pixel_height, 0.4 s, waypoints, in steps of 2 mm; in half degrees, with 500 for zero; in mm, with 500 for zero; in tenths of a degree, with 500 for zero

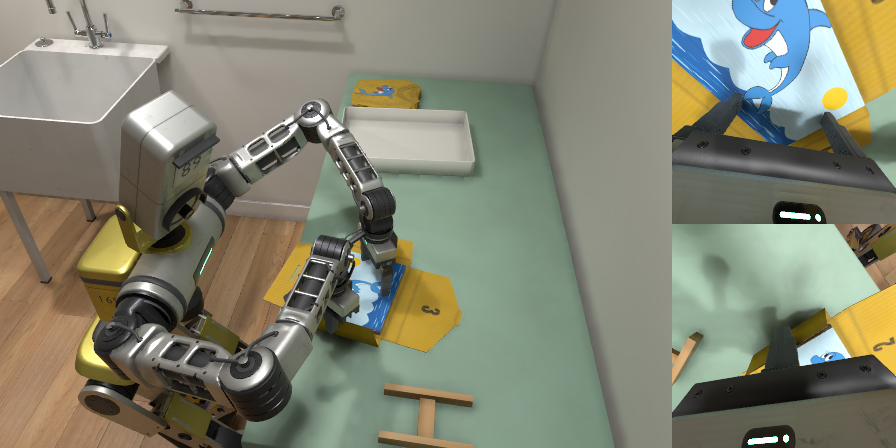R -16 917 722, -1 100 0, -70 0 71, 0. L 84 947 900, 1 100 0, -33 0 94, 110. Base. Camera 1777, -1 66 75, 100 1 0

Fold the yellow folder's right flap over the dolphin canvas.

R336313431500500500500 L374274410500500500501 B500500500
